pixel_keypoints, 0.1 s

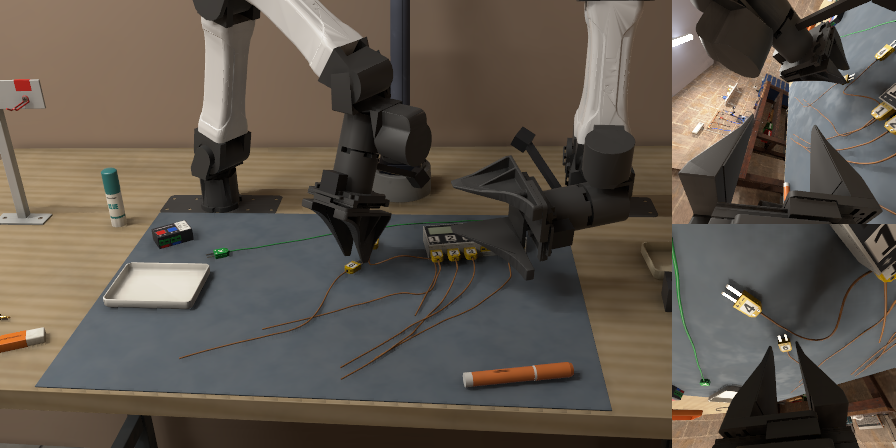R 30 39 1140, -20 96 18, 75 27 -61, 30. L 160 -23 1030, -98 20 -8, 9 73 68, 75. Camera 585, -6 -89 -46

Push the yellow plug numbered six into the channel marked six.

R537425503507540502534555503 L712445500622511500623430500
